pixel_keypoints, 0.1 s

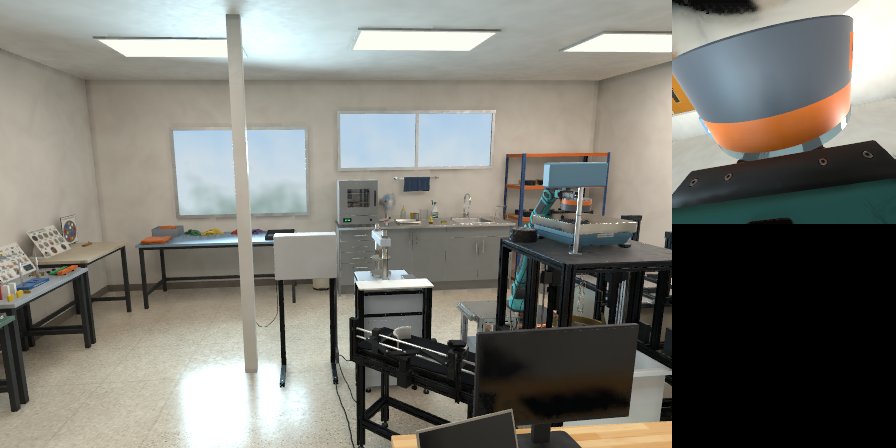R 1413 -167 2317, 9 17 -98, 100 -2 9, 34. Base. Camera 897, -1 -99 -16

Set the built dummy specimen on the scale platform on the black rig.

R726455484737458483743458483
